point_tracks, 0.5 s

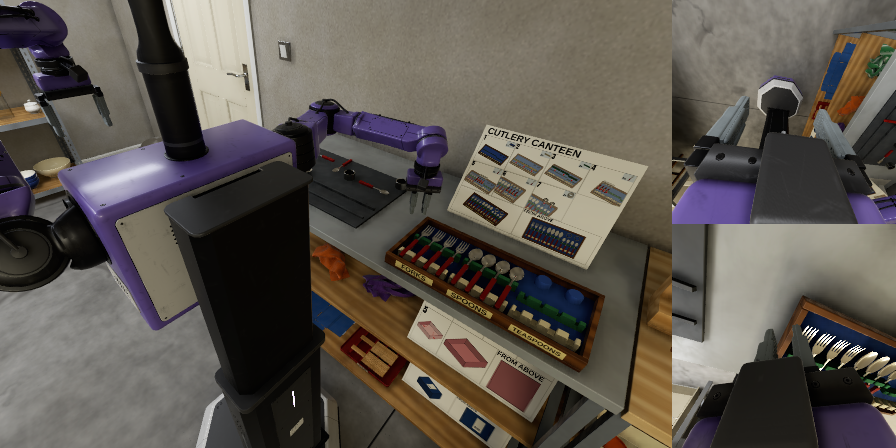R 248 -45 977, -2 80 60, 99 9 -9, 25. L -626 -245 803, -3 80 60, 67 -43 60, 94. Base. Camera 1486, 3 -80 -60
0: (424.3, 172.5, 0.906)
1: (409.5, 207.4, 0.979)
2: (424.5, 208.7, 0.975)
10: (59.4, 72.4, 0.730)
11: (108.0, 119.0, 0.837)
12: (55.6, 130.4, 0.768)
base: (0.000, 0.000, 0.000)

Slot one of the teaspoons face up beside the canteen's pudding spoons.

0: (391.4, 153.1, 1.004)
1: (380.1, 186.8, 1.073)
2: (393.1, 186.2, 1.079)
10: (59.3, 72.4, 0.730)
11: (108.0, 119.0, 0.837)
12: (55.6, 130.5, 0.768)
